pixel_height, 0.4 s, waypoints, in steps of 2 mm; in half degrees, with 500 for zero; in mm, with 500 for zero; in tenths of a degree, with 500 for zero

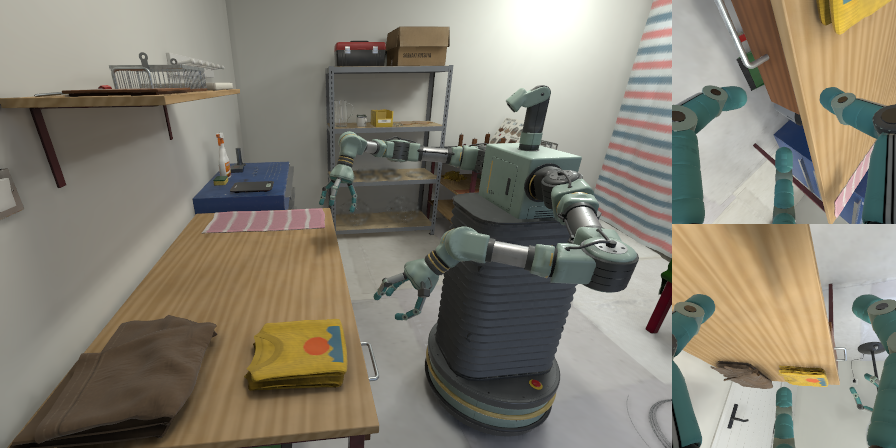R -8 423 1180, -25 89 -39, 74 -9 -66, 125, tips 0 -71 147, 61 35 147, -61 35 147. L 135 534 726, -67 74 8, -72 -61 -33, 71, tips 0 43 147, 38 -22 147, -38 -22 147. Base. Camera 1379, 0 39 92, 100 1 0

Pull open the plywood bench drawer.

R334203478501499501501t500500500i499500500m500500500 L391327395487510512485t500492500i493504500m506504500
